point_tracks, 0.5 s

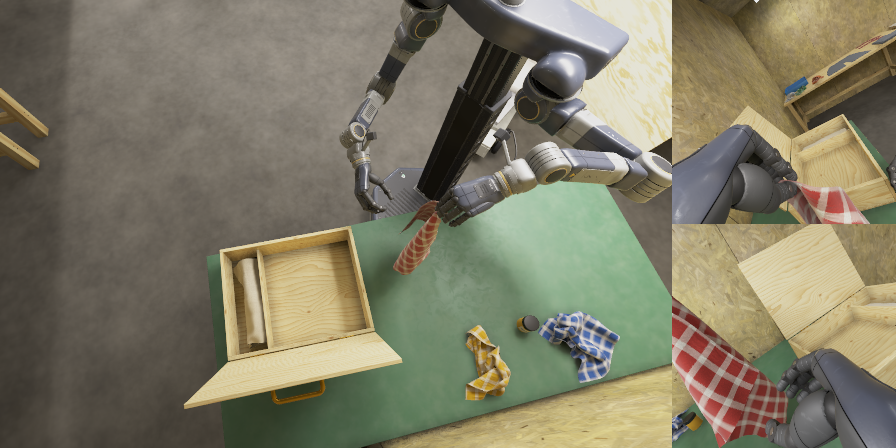R 155 -68 1122, 76 63 15, -54 74 -39, 34, tips 15 23 124, 21 72 125, 4 72 125, -13 72 122, -27 74 109. L 254 -35 868, -40 41 82, 85 -17 50, 0, tips 15 -39 125, 21 -51 126, 4 -47 125, -12 -47 121, -28 -49 110. Base. Camera 2060, 0 -39 -92
0: (355.7, 175.9, 1.104)
1: (389.1, 195.0, 1.133)
2: (380.5, 207.5, 1.112)
3: (0.015, 0.023, 0.124)
4: (0.021, 0.072, 0.125)
5: (0.004, 0.072, 0.125)
6: (-0.013, 0.072, 0.122)
7: (-0.027, 0.074, 0.109)
10: (477.1, 183.4, 0.770)
11: (443.8, 207.8, 0.873)
12: (437.9, 209.1, 0.863)
13: (0.015, -0.039, 0.125)
14: (0.021, -0.051, 0.126)
15: (0.004, -0.047, 0.125)
16: (-0.012, -0.047, 0.121)
17: (-0.028, -0.049, 0.110)
base: (0.000, 0.000, 0.000)

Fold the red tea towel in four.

0: (357.3, 183.7, 1.077)
1: (392.2, 199.4, 1.111)
2: (385.3, 213.3, 1.090)
6: (-0.013, 0.071, 0.122)
7: (-0.027, 0.073, 0.109)
10: (476.4, 192.2, 0.760)
11: (443.6, 212.4, 0.868)
12: (436.8, 212.0, 0.860)
13: (0.018, -0.063, 0.114)
14: (0.020, -0.037, 0.120)
15: (0.005, -0.041, 0.122)
